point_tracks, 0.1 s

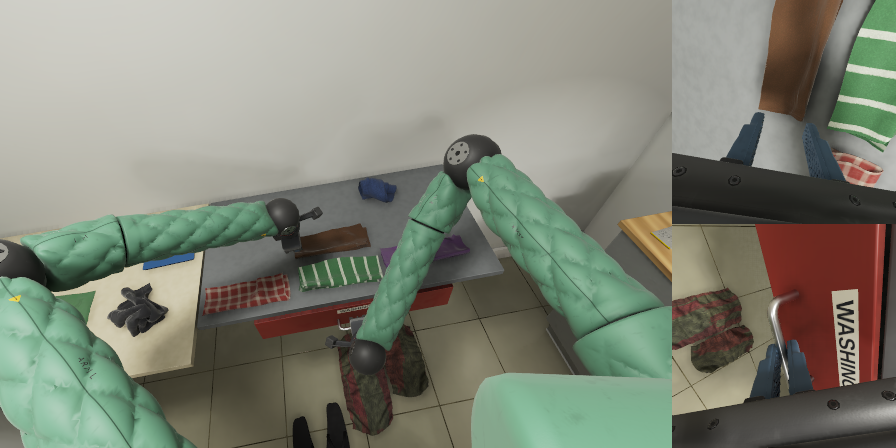R 65 307 1027, -5 -3 100, -17 -98 -4, 10. L -120 48 1017, 5 32 95, 21 92 -32, 45. Base. Camera 1645, -7 -65 -75
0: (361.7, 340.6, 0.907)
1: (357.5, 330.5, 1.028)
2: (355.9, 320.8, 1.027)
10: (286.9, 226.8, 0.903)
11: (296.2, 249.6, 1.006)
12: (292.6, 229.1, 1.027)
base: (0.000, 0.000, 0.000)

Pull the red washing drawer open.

0: (363.1, 346.5, 0.895)
1: (358.4, 335.5, 1.015)
2: (357.0, 327.3, 1.014)
